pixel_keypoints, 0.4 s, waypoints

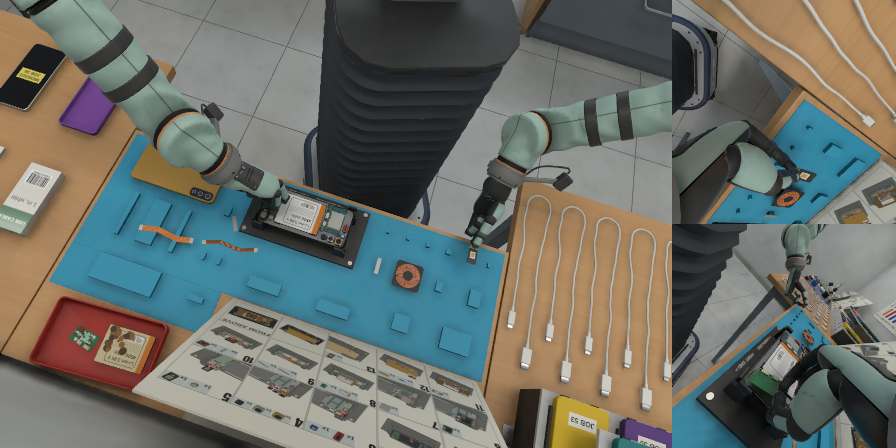R -117 -39 733, -3 37 93, 95 29 -9, 0, tips 15 30 90, 16 46 92, 5 36 56. L 240 34 742, -45 84 -30, 12 -28 -95, 0, tips 14 -35 104, 15 -44 105, 5 -38 52. Base. Camera 724, 8 -36 -93

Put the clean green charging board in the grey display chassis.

R421414505426463504436468504t500503498i501497499m500500500 L660443500t502492497i501510496m500500500 B500500500
